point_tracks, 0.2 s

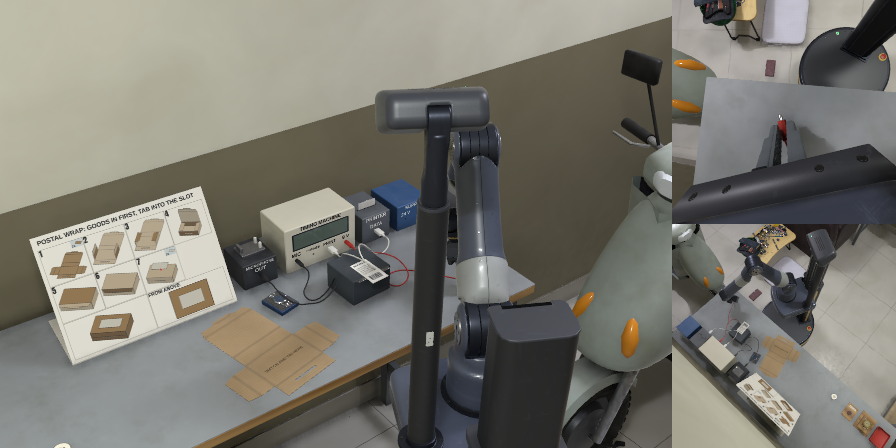R 351 141 2032, 33 89 31, -56 45 -70, 10. Base. Camera 1241, -2 -85 -53
0: (460.5, 236.8, 1.995)
1: (476.4, 275.9, 2.043)
2: (471.0, 281.9, 2.022)
base: (0.000, 0.000, 0.000)

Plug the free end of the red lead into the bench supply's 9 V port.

0: (459.3, 226.4, 1.981)
1: (474.9, 265.5, 2.031)
2: (472.4, 269.7, 2.015)
